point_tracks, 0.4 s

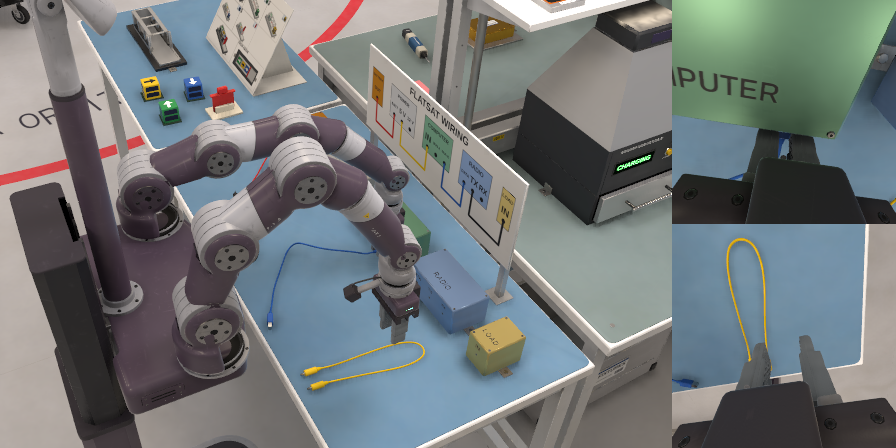R 111 207 1519, -1 74 67, 46 60 -66, 32. L 107 58 1882, -9 77 64, 46 60 -66, 15. Base. Camera 1349, 1 -74 -67
0: (395.1, 286.3, 1.439)
1: (385.0, 319.4, 1.536)
2: (398.4, 337.5, 1.502)
10: (385.3, 208.4, 1.806)
11: (382.4, 251.3, 1.871)
12: (375.3, 242.5, 1.893)
base: (0.000, 0.000, 0.000)

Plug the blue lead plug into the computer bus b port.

0: (395.2, 286.3, 1.439)
1: (385.0, 319.3, 1.536)
2: (398.4, 337.5, 1.502)
10: (385.4, 208.4, 1.806)
11: (384.2, 253.5, 1.865)
12: (373.6, 240.3, 1.899)
